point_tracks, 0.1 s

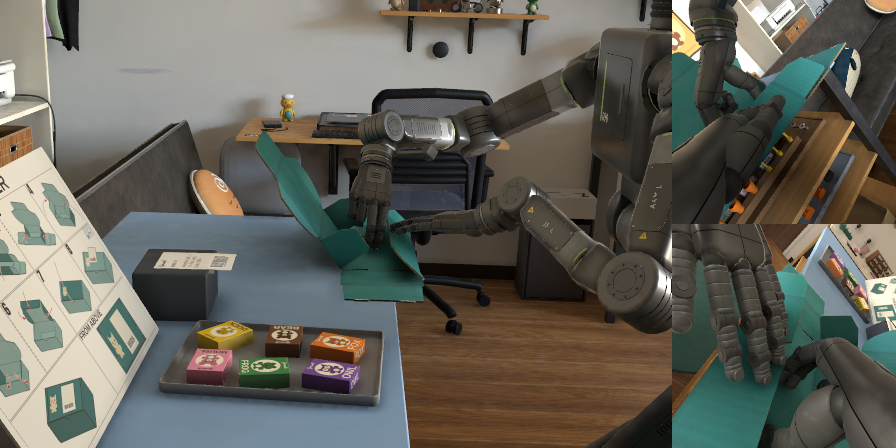R 70 27 1599, -16 95 26, -4 25 -97, 46, tips 15 16 124, 24 78 125, 6 78 125, -10 40 66, -22 39 60. L 195 70 1564, -31 84 45, 74 51 -44, 28, tips 56 -104 74, 26 -141 101, 4 -153 102, -18 -146 95, -40 -123 85. Base. Camera 1341, 3 -96 -27
0: (381.9, 177.0, 1.568)
1: (371.1, 232.6, 1.631)
2: (371.1, 242.0, 1.567)
3: (0.015, 0.016, 0.124)
4: (0.024, 0.078, 0.125)
5: (0.006, 0.078, 0.125)
6: (-0.010, 0.040, 0.066)
7: (-0.022, 0.039, 0.060)
10: (462.3, 206.2, 1.510)
11: (448.4, 266.9, 1.553)
12: (428.1, 253.5, 1.574)
13: (0.056, -0.104, 0.074)
14: (0.026, -0.141, 0.101)
15: (0.004, -0.153, 0.102)
16: (-0.018, -0.146, 0.095)
17: (-0.040, -0.123, 0.085)
base: (0.000, 0.000, 0.000)

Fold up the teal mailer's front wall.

0: (382.2, 184.0, 1.571)
1: (371.8, 238.5, 1.638)
2: (372.0, 249.4, 1.568)
3: (0.014, 0.015, 0.125)
4: (0.025, 0.086, 0.126)
7: (-0.021, 0.039, 0.060)
10: (459.5, 209.5, 1.511)
11: (447.5, 270.4, 1.553)
12: (428.1, 258.7, 1.573)
13: (0.056, -0.103, 0.075)
14: (0.026, -0.140, 0.101)
15: (0.004, -0.148, 0.106)
16: (-0.021, -0.139, 0.103)
